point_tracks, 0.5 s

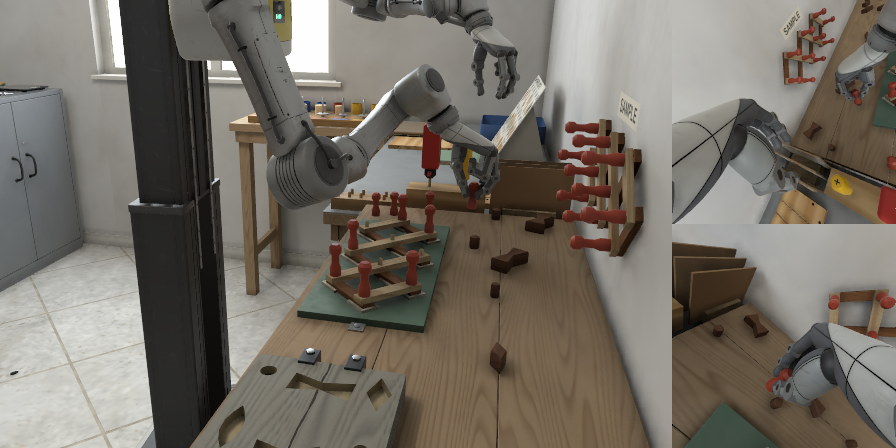R 277 -67 1232, 2 95 32, 99 2 -11, 5, tips 17 39 134, 25 60 135, 7 61 135, -11 46 61. L 359 -308 1406, 0 95 33, -60 -26 76, 46, tips 13 -20 134, 26 -82 135, 6 -81 135, -11 -43 71. Camera 1275, 0 -95 -33
0: (474.7, 130.9, 1.194)
1: (465.2, 189.7, 1.233)
2: (477.9, 189.8, 1.231)
3: (0.017, 0.039, 0.134)
4: (0.025, 0.060, 0.135)
5: (0.007, 0.061, 0.135)
6: (-0.011, 0.046, 0.061)
10: (494.3, 35.7, 1.367)
11: (478.8, 88.5, 1.431)
12: (501.2, 91.3, 1.381)
13: (0.013, -0.020, 0.134)
14: (0.026, -0.082, 0.135)
15: (0.006, -0.081, 0.135)
16: (-0.011, -0.043, 0.071)

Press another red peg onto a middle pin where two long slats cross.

0: (434.4, 136.2, 1.103)
1: (426.9, 199.7, 1.141)
2: (437.0, 201.0, 1.131)
3: (0.017, 0.049, 0.131)
4: (0.025, 0.055, 0.133)
5: (0.006, 0.057, 0.133)
6: (-0.012, 0.047, 0.061)
10: (494.4, 35.7, 1.367)
11: (478.9, 88.5, 1.431)
12: (501.2, 91.3, 1.382)
16: (-0.011, -0.044, 0.071)
